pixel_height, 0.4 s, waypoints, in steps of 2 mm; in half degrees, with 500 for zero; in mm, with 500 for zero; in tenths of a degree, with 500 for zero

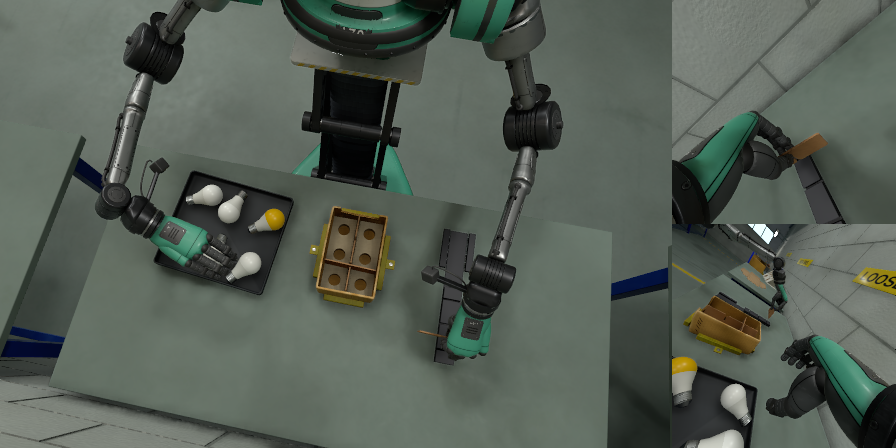R -251 912 213, 33 93 -17, 83 -37 -42, 64, tips 15 7 125, 21 86 126, 4 87 125, -12 87 122, -28 89 109. L 229 975 46, 1 100 -1, 22 0 98, 0, tips 15 -39 124, 24 -52 126, 7 -52 125, -10 -41 58, -22 -41 52. Base. Camera 1941, -1 96 29, 100 1 0

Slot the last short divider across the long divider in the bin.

R217252515500500500501t500499500i500500500m500500500r500500500l500501500 L420302497500509501500t501490496i498505498m499505497r499497498l500498499 B500500500
